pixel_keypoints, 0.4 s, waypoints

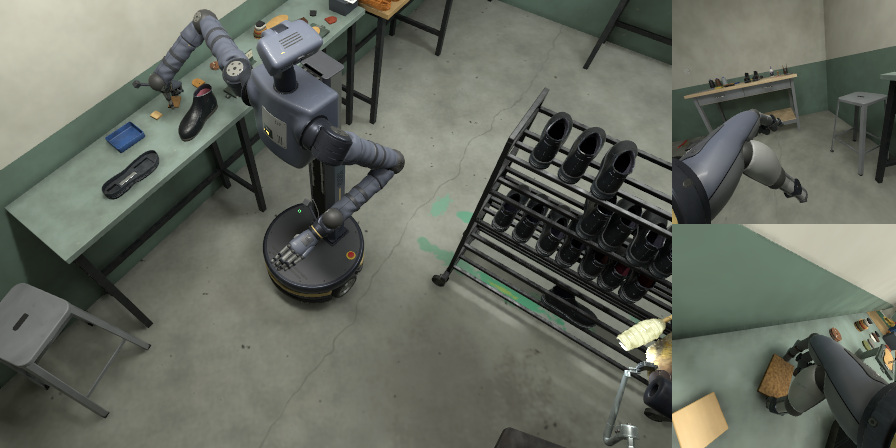R -733 -561 2014, 0 51 86, -2 -86 51, 42, tips 15 7 124, 15 85 125, 6 44 69, -10 40 61, -21 40 55. L -190 108 1602, -64 47 61, 42 -44 79, 96, tips 15 12 123, 21 -106 124, 4 -106 125, -13 -107 122, -28 -104 102. Base. Camera 2283, -1 -53 -85

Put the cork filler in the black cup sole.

R330283500337323499339306502t500497500i500503500m500500501r500500501l500500500 L466521500 B500500500
